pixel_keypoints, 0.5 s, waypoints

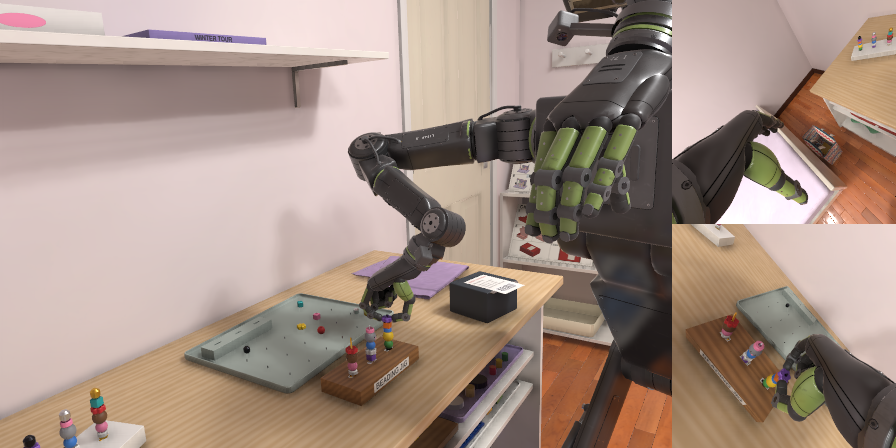R 101 194 1036, 4 97 23, -95 -4 32, 8, tips 18 30 106, 18 62 108, 6 45 64, -10 42 57, -22 41 52. L 220 -11 467, 7 97 22, 84 -18 51, 96, tips 15 12 123, 21 -106 124, 4 -106 125, -13 -107 122, -28 -104 102. Base. Camera 511, -7 -97 -22

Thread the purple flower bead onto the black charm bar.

R549559500559646499541644501t500493500i499507499m500499505r500500502l500499504 L749273501 B500500501
